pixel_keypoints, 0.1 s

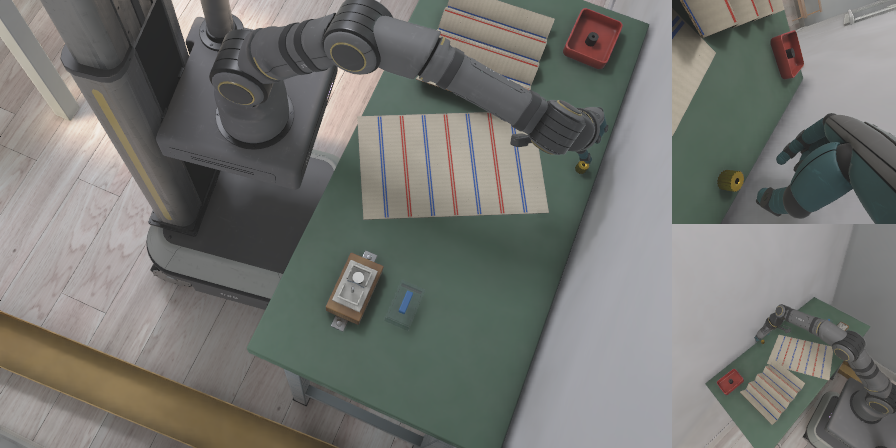R 434 -129 1217, 40 53 75, 49 -81 31, 18, tips 12 18 104, 13 61 106, 6 37 62. Base. Camera 1150, 1 -35 -94

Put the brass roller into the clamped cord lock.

R741320505747404504757374505t500500500i500500500m500500500 B500500500
